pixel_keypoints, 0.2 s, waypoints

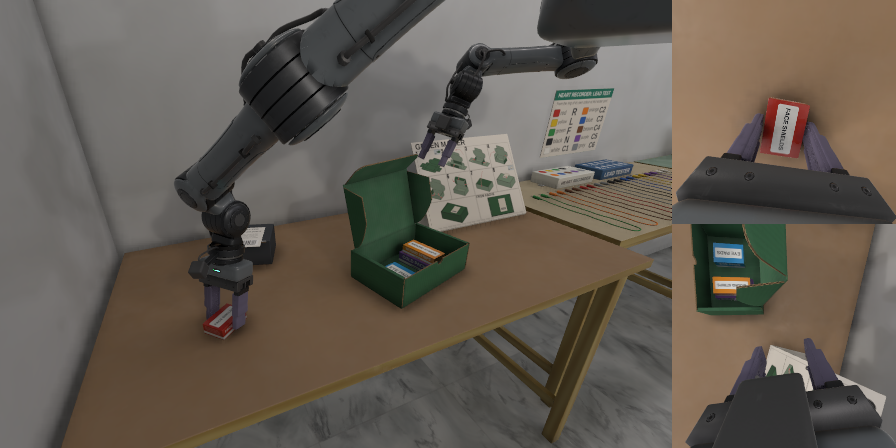R 281 -192 941, -37 90 24, -72 -44 54, 56. L -225 189 659, -8 97 21, -92 -16 37, 56. Base. Camera 461, -1 -91 -41

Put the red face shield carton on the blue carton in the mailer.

L390553500376629498404643501 B500500500
